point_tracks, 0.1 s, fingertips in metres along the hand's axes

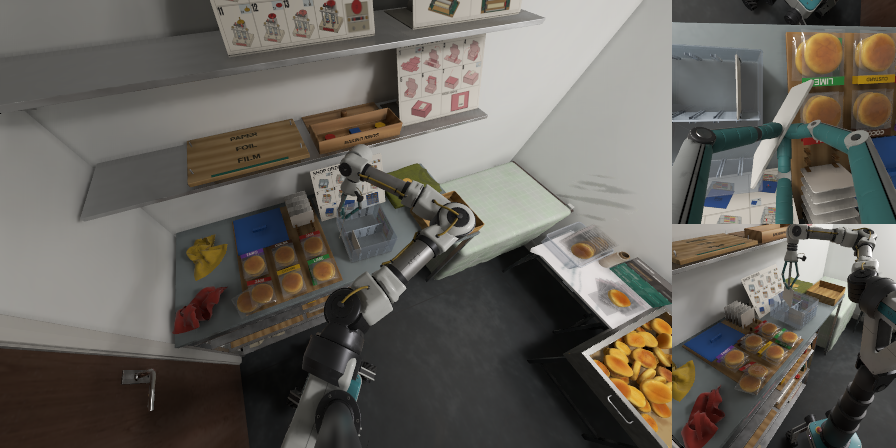R 37 -34 993, -15 68 72, -97 -23 2, 0, tips 0 -8 199, 4 3 199, -5 3 199. Base. Head -68 56. Camera 1097, 0 -55 -83
0: (348.5, 194.4, 0.907)
1: (345.4, 215.7, 0.993)
2: (341.1, 214.7, 0.994)
3 thumb: (0.000, -0.008, 0.199)
4 index: (0.004, 0.003, 0.199)
5 middle: (-0.005, 0.003, 0.199)
base: (0.000, 0.000, 0.000)
head: (-1.190, 0.982)

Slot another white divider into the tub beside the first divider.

0: (355.8, 193.8, 0.908)
1: (354.5, 215.9, 0.991)
2: (349.6, 215.6, 0.991)
3 thumb: (0.000, 0.003, 0.195)
4 index: (-0.008, -0.005, 0.193)
5 middle: (0.009, -0.005, 0.193)
head: (-1.188, 0.982)
